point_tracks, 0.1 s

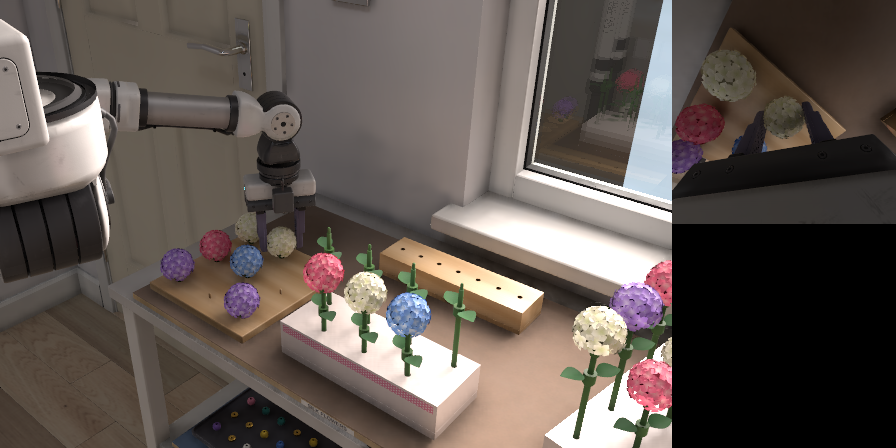R -93 29 1192, -1 87 49, 97 -10 20, 49. Base. Camera 1408, 0 -88 -48
0: (278.1, 176.0, 1.134)
1: (259.9, 242.5, 1.185)
2: (300.3, 238.0, 1.199)
base: (0.000, 0.000, 0.000)

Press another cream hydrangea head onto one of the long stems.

0: (278.1, 175.9, 1.134)
1: (261.5, 242.2, 1.186)
2: (298.9, 238.0, 1.199)
